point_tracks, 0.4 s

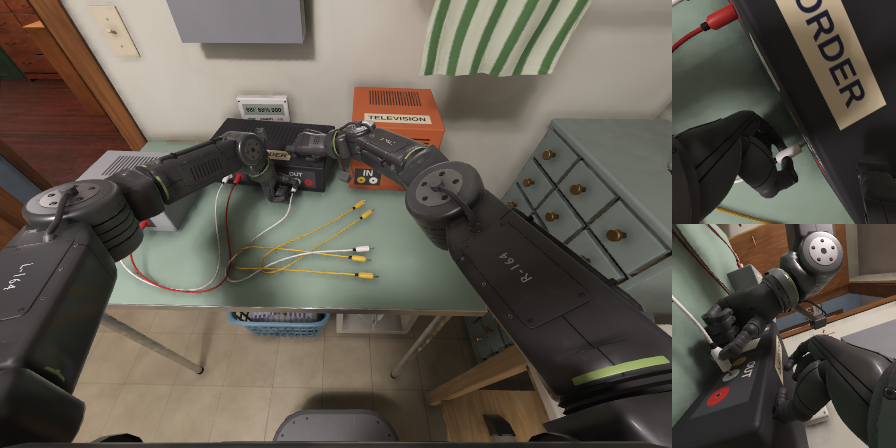R -95 -177 705, -37 12 92, -90 -27 -33, 13, tips 10 21 88, 14 58 91, 5 37 62, -8 34 55, -18 33 50. L -109 -92 723, 83 19 52, 54 -48 -69, 3, tips 15 -28 90, 15 -48 91, 5 -38 52, -9 -36 47, -18 -35 43. Base. Head 0 50. Camera 529, 0 -64 -77
0: (313.0, 139.0, 0.594)
1: (305.6, 159.5, 0.710)
2: (293.9, 155.1, 0.699)
3: (0.010, 0.021, 0.088)
4: (0.014, 0.058, 0.091)
5: (0.005, 0.037, 0.062)
6: (-0.008, 0.034, 0.055)
7: (-0.018, 0.033, 0.050)
10: (252.1, 177.5, 0.661)
11: (297.3, 187.3, 0.715)
12: (293.7, 191.9, 0.731)
13: (0.015, -0.028, 0.090)
14: (0.015, -0.048, 0.091)
15: (0.005, -0.038, 0.052)
16: (-0.009, -0.036, 0.047)
17: (-0.018, -0.035, 0.043)
base: (0.000, 0.000, 0.000)
head: (-0.002, 0.873)

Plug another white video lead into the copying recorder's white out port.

0: (314.1, 142.7, 0.601)
1: (307.4, 163.0, 0.718)
2: (292.9, 157.2, 0.704)
3: (0.019, 0.013, 0.089)
6: (-0.008, 0.033, 0.055)
7: (-0.017, 0.033, 0.049)
10: (254.0, 174.1, 0.669)
11: (298.4, 184.3, 0.724)
12: (295.2, 188.4, 0.738)
13: (0.016, -0.040, 0.084)
14: (0.018, -0.036, 0.084)
head: (0.000, 0.872)
